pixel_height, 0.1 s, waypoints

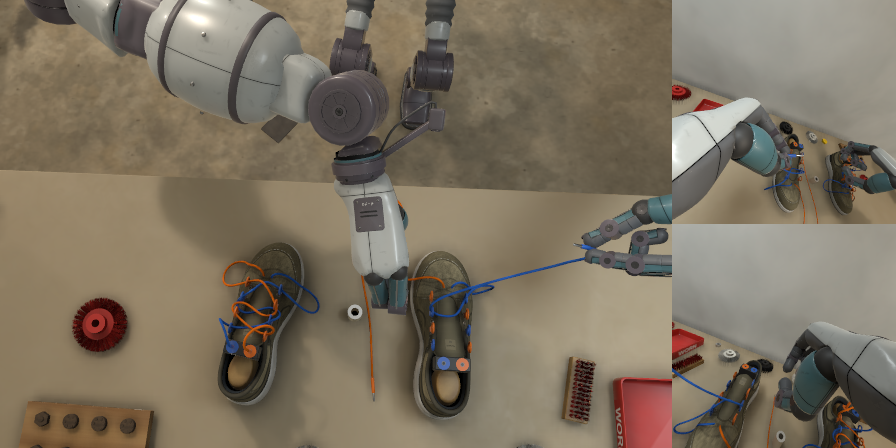R 73 801 140, 23 91 -35, -6 -34 -94, 3, tips 24 41 134, 27 75 136, 9 55 92. L 323 742 177, -85 52 -3, -13 -16 98, 0, tips 21 -48 153, 25 -68 156, 9 -55 79. Base. Camera 1023, -1 96 27, 100 1 0

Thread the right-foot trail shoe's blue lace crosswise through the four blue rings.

R397285221500500500501t500500500i501500500m500500499 L601265233500501487500t502485495i503516494m500500500 B500500500
